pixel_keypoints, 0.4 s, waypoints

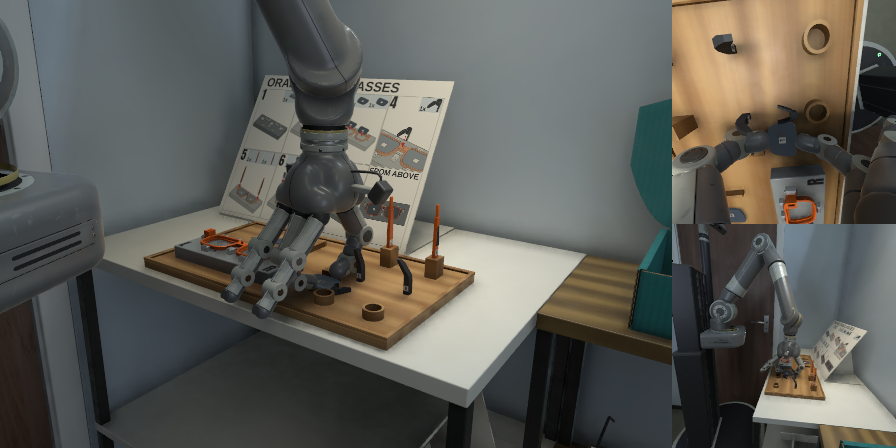R -18 78 747, -2 96 27, -70 19 -69, 30, tips 0 -29 157, 30 124 157, 0 24 160, -30 125 157. Camera 305, 1 -96 -29

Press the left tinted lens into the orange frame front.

R487444496495570489476580504t500503499i500489509m500497498r500489509
